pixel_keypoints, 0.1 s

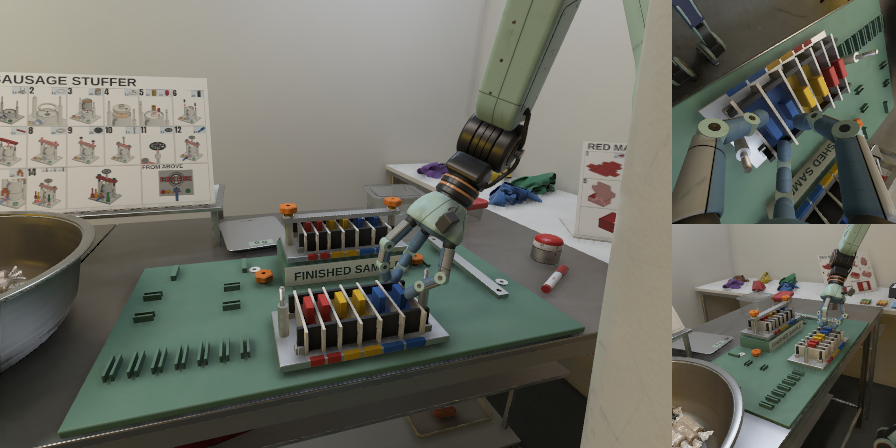R 97 88 537, -53 84 15, -64 -50 58, 35, tips 0 -28 146, 18 10 144, -24 14 146. Base. Camera 1225, 2 -94 -35

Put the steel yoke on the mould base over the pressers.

R599464488571577488543545493t500501500i505503502m500500500 B500500500
